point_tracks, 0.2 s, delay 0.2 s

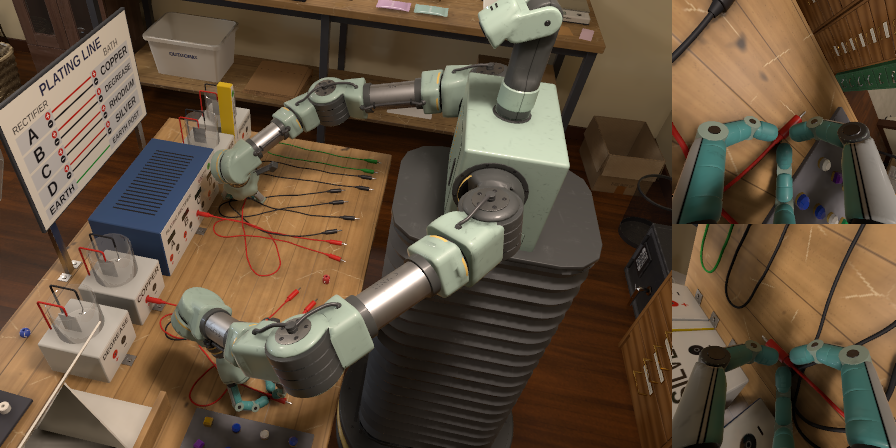R -241 -89 1493, 0 18 98, -11 98 -18, 16, tips 0 -16 133, 15 7 133, -14 7 133. L -123 335 1061, 50 75 43, 79 -19 -59, 16, tips 0 15 132, 14 -8 132, -14 -8 132. Base. Camera 1829, 6 -72 -69
0: (239.1, 178.7, 1.375)
1: (247.7, 183.9, 1.496)
2: (245.9, 196.6, 1.489)
3: (0.000, -0.016, 0.133)
4: (0.015, 0.007, 0.133)
5: (-0.014, 0.007, 0.133)
10: (235.9, 355.8, 1.009)
11: (278.5, 395.6, 1.051)
12: (265.1, 395.7, 1.072)
13: (0.000, 0.015, 0.132)
14: (0.014, -0.008, 0.132)
15: (-0.014, -0.008, 0.132)
base: (0.000, 0.000, 0.000)

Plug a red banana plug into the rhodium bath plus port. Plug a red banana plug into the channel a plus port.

0: (239.6, 179.9, 1.381)
1: (247.9, 187.2, 1.501)
2: (246.8, 195.3, 1.497)
3: (0.000, -0.012, 0.133)
4: (0.007, 0.004, 0.133)
5: (-0.007, 0.004, 0.133)
10: (236.9, 357.3, 1.012)
11: (277.4, 397.0, 1.056)
12: (268.1, 397.0, 1.071)
13: (0.000, 0.012, 0.132)
14: (0.008, -0.004, 0.132)
15: (-0.009, -0.005, 0.132)
